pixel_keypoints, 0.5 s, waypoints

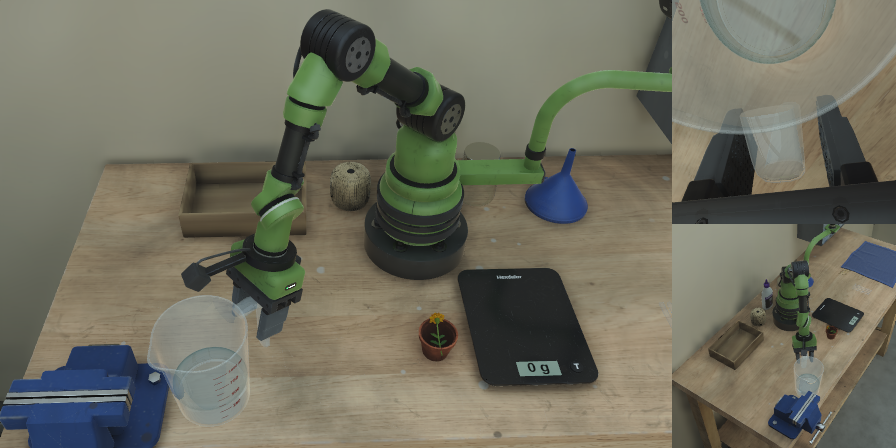R -108 127 852, -20 83 52, -69 -50 53, 45. Camera 775, 0 -73 -68

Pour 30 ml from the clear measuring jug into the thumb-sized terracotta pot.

R433531500427644514416629489
